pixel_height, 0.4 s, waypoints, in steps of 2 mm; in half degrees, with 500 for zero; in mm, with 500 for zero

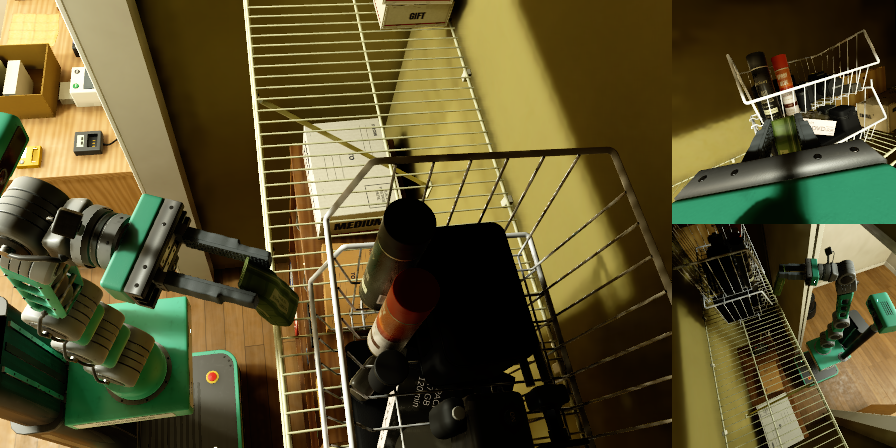R -42 553 218, 97 -5 -25, -25 5 -97, 36. Camera 2413, 8 89 46, 100 -8 0

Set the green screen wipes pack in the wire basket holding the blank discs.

R314276922495492498495
